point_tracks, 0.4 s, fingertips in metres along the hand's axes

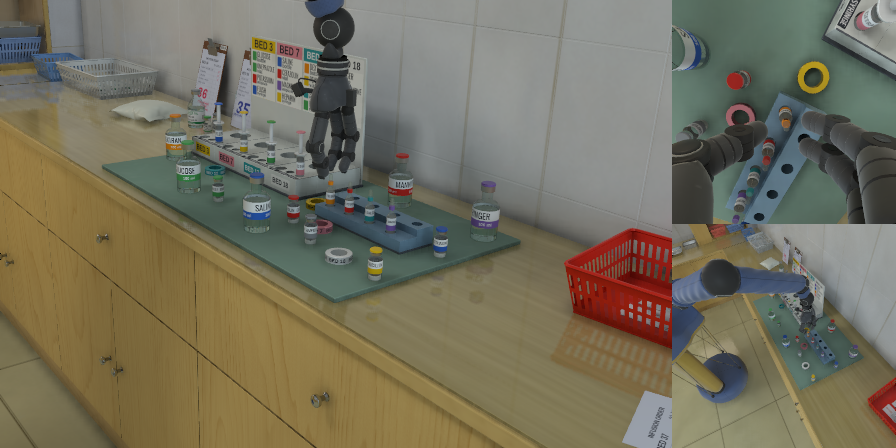R -11 -118 1548, -3 94 35, 49 -29 82, 33, tips 0 -28 176, 15 27 178, -15 27 178. Base. Camera 544, 4 -94 -34
0: (331.0, 103.1, 1.506)
1: (322.7, 166.5, 1.526)
2: (335.9, 160.3, 1.570)
3 thumb: (0.000, -0.028, 0.176)
4 index: (0.015, 0.027, 0.178)
5 middle: (-0.015, 0.027, 0.178)
base: (0.000, 0.000, 0.000)

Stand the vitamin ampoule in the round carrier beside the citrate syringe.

0: (330.8, 125.6, 1.521)
1: (324.5, 187.1, 1.547)
2: (334.0, 182.2, 1.578)
3 thumb: (0.000, -0.021, 0.176)
4 index: (0.015, 0.019, 0.178)
5 middle: (-0.015, 0.021, 0.178)
